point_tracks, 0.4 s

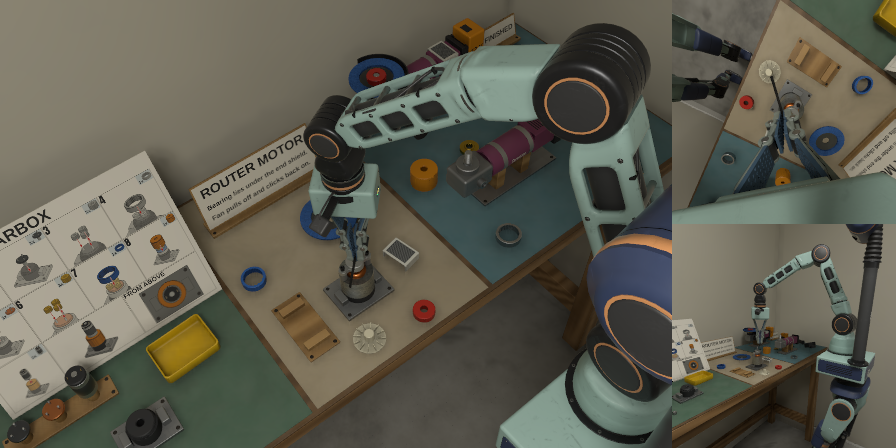R 32 41 1157, 12 60 79, -98 -6 19, 2. Base. Camera 1118, -10 -60 -80
0: (346.8, 202.4, 1.062)
1: (361.2, 248.1, 1.155)
2: (347.9, 247.2, 1.159)
base: (0.000, 0.000, 0.000)

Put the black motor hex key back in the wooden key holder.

0: (311.3, 229.9, 1.068)
1: (326.2, 279.7, 1.153)
2: (320.1, 271.7, 1.165)
